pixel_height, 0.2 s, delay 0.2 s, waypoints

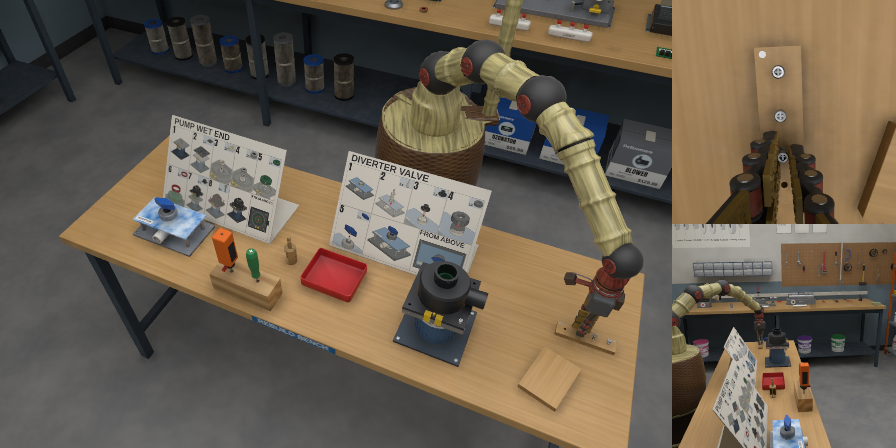R 620 1218 771, -1 100 0, -43 0 -90, 7. Base. Camera 1259, -1 72 69, 100 2 0

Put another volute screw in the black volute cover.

R582326047500501500493 B500500500
